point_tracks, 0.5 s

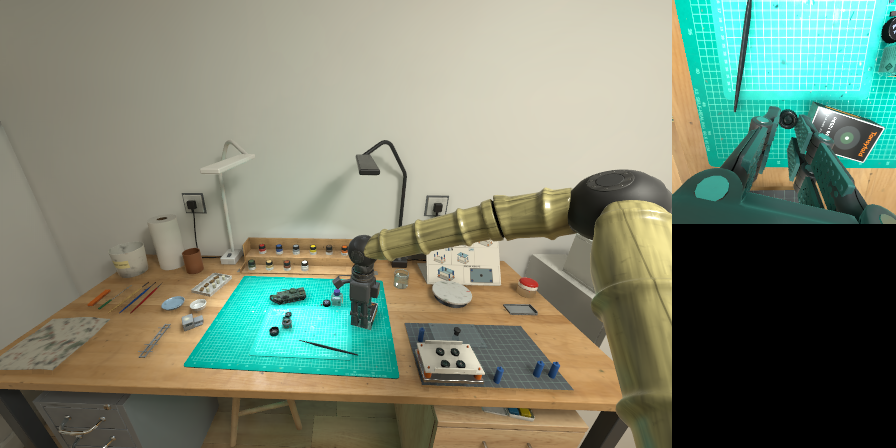R 76 287 801, 0 93 37, 34 -35 87, 21. Base. Camera 647, 0 -93 -38
0: (361.2, 283.7, 0.756)
1: (358.0, 321.2, 0.783)
2: (361.5, 312.3, 0.819)
base: (0.000, 0.000, 0.000)

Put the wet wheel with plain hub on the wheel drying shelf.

0: (404.7, 291.6, 0.712)
1: (400.7, 328.6, 0.747)
2: (400.7, 323.6, 0.765)
